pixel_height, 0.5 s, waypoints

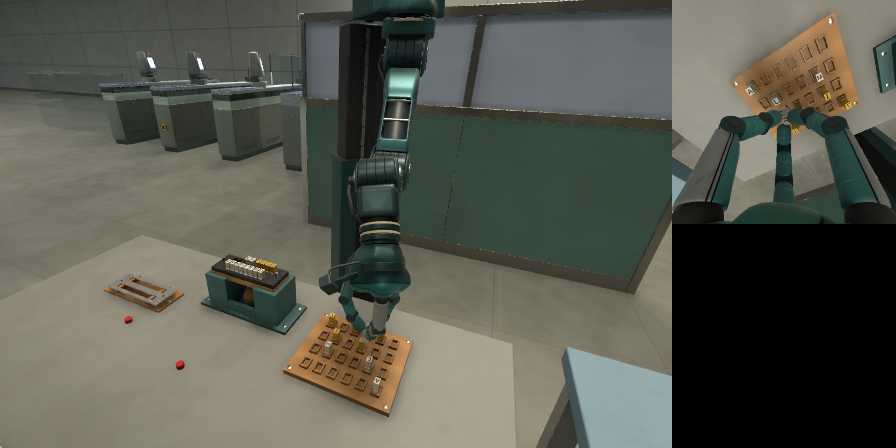R 61 389 420, -5 100 2, -9 -2 100, 9, tips 0 -12 152, 12 7 153, -10 6 152. Base. Camera 486, 1 43 90, 100 -2 0

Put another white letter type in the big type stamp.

R290261156499500497491t500503499i494498498m502498499 B500500500
